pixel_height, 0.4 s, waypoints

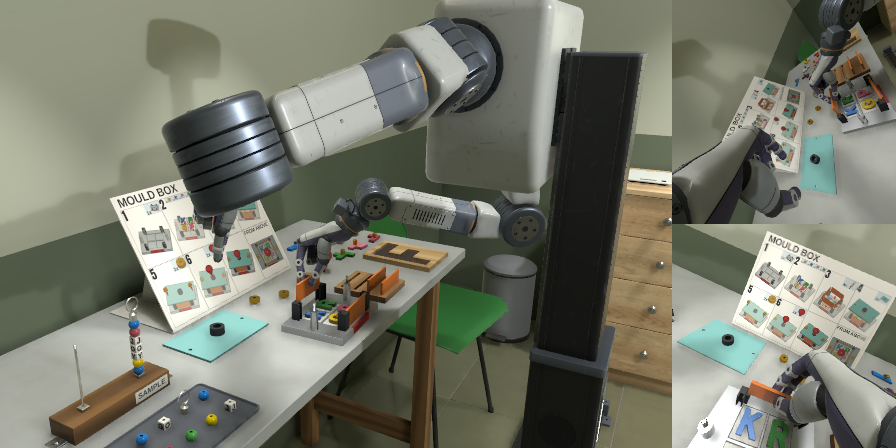R -55 490 1176, -19 95 -23, -87 -5 50, 1, tips 15 38 125, 25 54 126, 6 55 125, -10 42 58, -22 42 52. L -197 342 964, -17 98 10, 3 11 -99, 27, tips 16 -18 124, 15 -76 126, 6 -43 74, -9 -40 66, -21 -39 60. Base. Camera 574, 0 30 95, 100 -1 0

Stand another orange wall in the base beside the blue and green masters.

R307286065502499498499t500508497i499496499m500496498r500499500l500500500 L220245232t500499500i500500500m500500500r500500500l500500500 B500500500
